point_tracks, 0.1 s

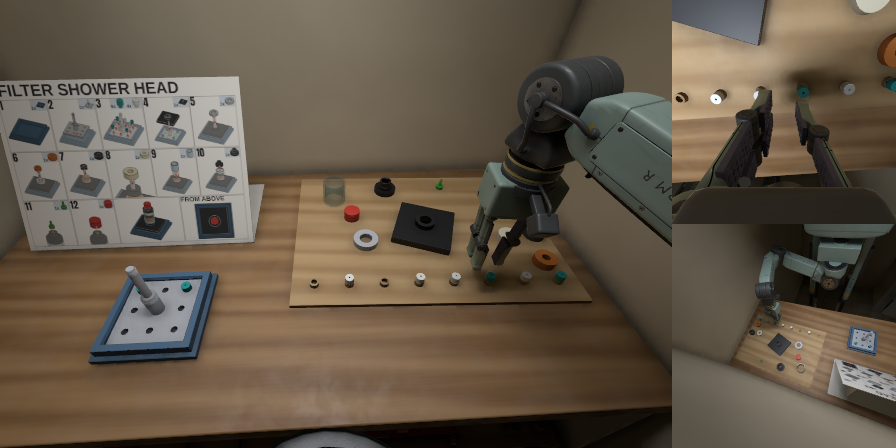R 237 45 502, -1 73 68, 100 5 -4, 24. Base. Head -3 43. Camera 465, 0 -73 -69
0: (518.0, 190.4, 0.420)
1: (472.9, 251.2, 0.503)
2: (501.8, 252.8, 0.501)
base: (0.000, 0.000, 0.000)
head: (-0.050, 0.759)

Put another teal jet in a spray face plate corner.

0: (528.5, 200.8, 0.434)
1: (483.4, 258.1, 0.517)
2: (511.7, 259.6, 0.515)
